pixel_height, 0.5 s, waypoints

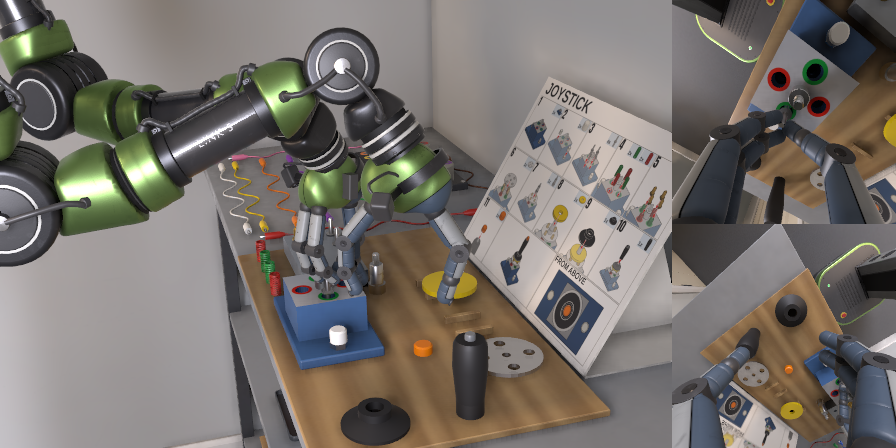R 45 420 866, -7 100 2, -96 -7 29, 76, tips 0 -47 146, 12 46 147, -12 46 147. L -34 493 1061, -6 99 -14, 75 14 65, 0, tips 0 7 145, 12 -10 147, -12 -4 145. Base. Camera 601, -2 37 93, 100 6 0

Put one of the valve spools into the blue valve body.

R400282181500500500501t500500500i500500500m500500500 L331279096500500500500t500496498i500508497m500501500 B500500500
